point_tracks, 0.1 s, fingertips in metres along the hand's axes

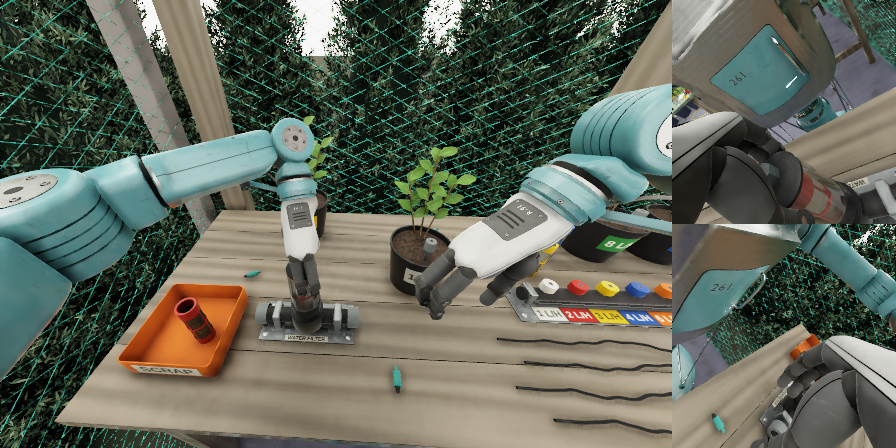R 157 97 279, 0 79 61, -98 11 -15, 58, tips 15 10 125, 21 83 126, 4 83 126. L -60 91 403, 0 79 62, -29 -59 75, 49, tips 14 -15 124, 21 -79 125, 3 -77 125. Base. Camera 481, 0 -79 -61
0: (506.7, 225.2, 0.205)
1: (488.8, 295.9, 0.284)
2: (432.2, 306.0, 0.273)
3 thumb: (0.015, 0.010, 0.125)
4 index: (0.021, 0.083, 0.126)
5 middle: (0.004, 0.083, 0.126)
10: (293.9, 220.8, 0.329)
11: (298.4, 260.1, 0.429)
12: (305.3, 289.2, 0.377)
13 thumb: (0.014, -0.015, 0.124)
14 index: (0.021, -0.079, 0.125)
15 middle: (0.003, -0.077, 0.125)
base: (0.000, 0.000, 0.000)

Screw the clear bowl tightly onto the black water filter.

0: (506.3, 225.0, 0.205)
1: (488.6, 295.7, 0.285)
2: (431.9, 305.8, 0.273)
3 thumb: (0.015, 0.010, 0.124)
4 index: (0.021, 0.084, 0.126)
10: (294.2, 220.9, 0.330)
11: (293.6, 261.2, 0.428)
12: (310.9, 287.7, 0.381)
13 thumb: (0.015, -0.014, 0.124)
14 index: (0.021, -0.081, 0.125)
15 middle: (0.003, -0.079, 0.125)
